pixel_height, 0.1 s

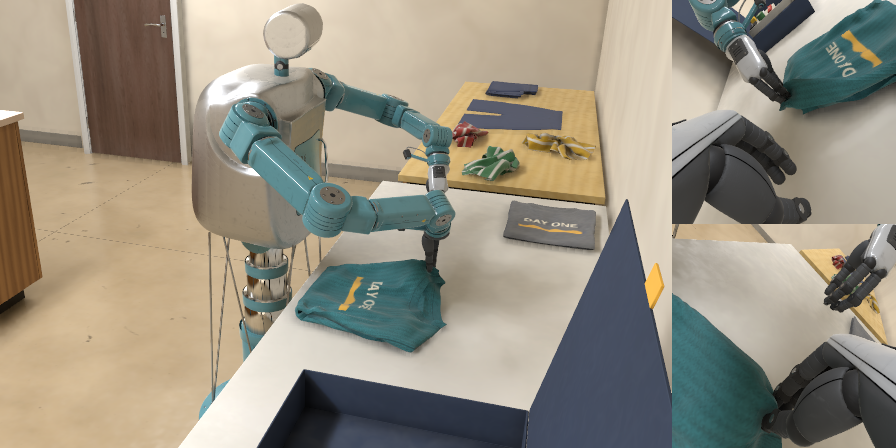R 253 803 1660, 0 100 0, 22 0 98, 1, tips 15 36 125, 20 52 125, 7 52 127. L 288 752 1882, 0 100 0, -5 0 100, 26, tips 15 -26 124, 21 -67 126, 4 -68 125. Base. Camera 890, 1 39 92, 100 -1 0

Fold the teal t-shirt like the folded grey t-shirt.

R427260099500508501499t503531487i499481491m498488494 L433213138500500500501t500500500i500499499m500500500 B500500500
